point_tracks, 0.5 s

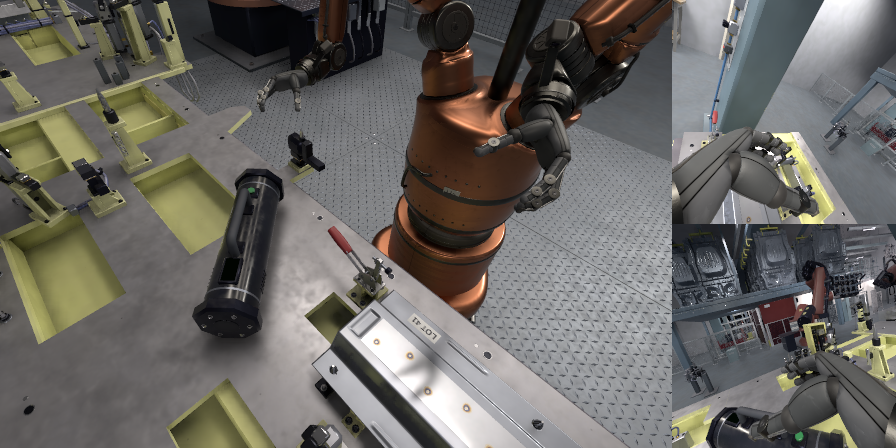R -131 -282 818, -5 94 -34, -99 -9 -10, 70, tips 13 0 106, 18 82 106, 3 84 106, -11 83 102. L 208 -63 425, -86 50 -9, -50 -79 35, 70, tips 13 0 106, 18 -81 106, 3 -84 105, -11 -81 102. Camera 784, 1 -67 -74
0: (284.9, 64.4, 0.859)
1: (298.9, 106.2, 0.823)
2: (260.4, 101.5, 0.814)
3: (0.013, 0.000, 0.106)
4: (0.018, 0.082, 0.106)
5: (0.003, 0.084, 0.106)
6: (-0.011, 0.083, 0.102)
10: (581.1, 125.6, 0.436)
11: (480.1, 145.9, 0.441)
12: (528.8, 199.9, 0.409)
13: (0.013, 0.000, 0.106)
14: (0.018, -0.081, 0.106)
15: (0.003, -0.084, 0.105)
16: (-0.011, -0.081, 0.102)

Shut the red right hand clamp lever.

0: (273.2, 79.4, 0.832)
1: (278.6, 128.3, 0.820)
2: (256.5, 125.2, 0.813)
3: (0.014, 0.032, 0.102)
4: (0.018, 0.062, 0.106)
5: (0.003, 0.071, 0.105)
6: (-0.010, 0.078, 0.102)
10: (533.8, 147.8, 0.486)
11: (445.6, 176.2, 0.519)
12: (467.9, 204.0, 0.482)
13: (0.014, -0.024, 0.104)
14: (0.018, -0.065, 0.106)
15: (0.003, -0.071, 0.104)
16: (-0.011, -0.078, 0.102)
